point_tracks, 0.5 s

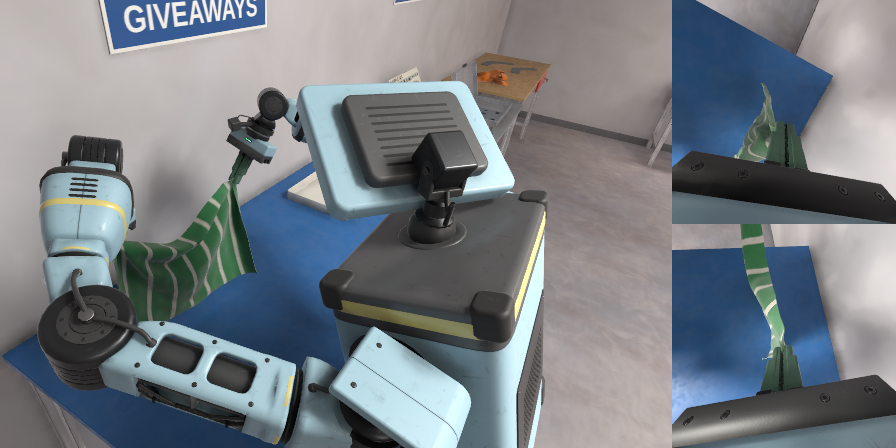R -255 -116 1083, -49 83 26, -81 -54 21, 2. L -441 47 807, -30 72 63, -89 -45 8, 2. Base. Camera 1694, 8 -83 -56
0: (255.1, 135.1, 1.052)
1: (237.7, 179.4, 1.081)
2: (231.0, 174.9, 1.086)
10: (98.2, 200.1, 0.732)
11: (96.3, 245.2, 0.808)
12: (106.0, 250.4, 0.806)
base: (0.000, 0.000, 0.000)

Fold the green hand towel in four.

0: (255.4, 134.1, 1.055)
1: (237.7, 178.1, 1.084)
2: (231.7, 174.0, 1.088)
10: (95.8, 200.6, 0.730)
11: (94.3, 245.7, 0.807)
12: (103.2, 250.7, 0.805)
